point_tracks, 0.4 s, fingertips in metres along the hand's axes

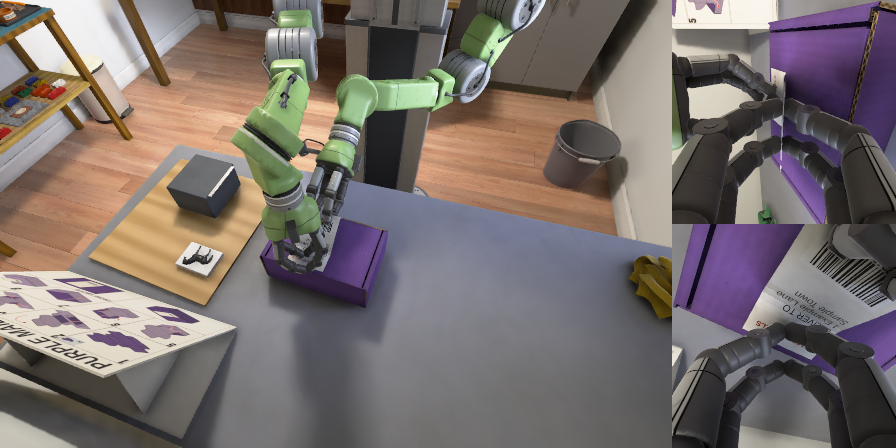R -59 66 633, 13 70 70, 97 -24 5, 0, tips 19 -5 145, 18 7 146, -18 6 146, -18 -7 145. L -30 -16 669, -28 96 -6, 21 13 97, 0, tips 18 5 146, 18 -7 145, -18 -8 145, -18 4 146. Base. Camera 645, -4 -59 -81
0: (288.9, 212.1, 0.548)
1: (298.2, 259.8, 0.632)
2: (308.7, 257.2, 0.633)
3 thumb: (0.019, -0.005, 0.145)
4 index: (0.018, 0.007, 0.146)
5 middle: (-0.018, 0.006, 0.146)
6 ring: (-0.018, -0.007, 0.145)
10: (336.9, 157.2, 0.676)
11: (320.9, 215.5, 0.678)
12: (318.2, 214.0, 0.659)
13 thumb: (0.018, 0.005, 0.146)
14 index: (0.018, -0.007, 0.145)
15 middle: (-0.018, -0.008, 0.145)
16 ring: (-0.018, 0.004, 0.146)
base: (0.000, 0.000, 0.000)

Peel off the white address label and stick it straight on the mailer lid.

0: (289.8, 215.9, 0.555)
1: (299.0, 262.3, 0.640)
2: (309.3, 259.7, 0.641)
3 thumb: (0.019, 0.018, 0.132)
4 index: (0.018, -0.027, 0.123)
5 middle: (-0.018, -0.029, 0.122)
6 ring: (-0.018, 0.028, 0.122)
10: (336.9, 157.2, 0.676)
11: (320.8, 215.5, 0.678)
12: (318.2, 214.0, 0.659)
13 thumb: (0.018, -0.001, 0.143)
14 index: (0.018, 0.004, 0.140)
15 middle: (-0.018, 0.004, 0.140)
16 ring: (-0.018, -0.006, 0.141)
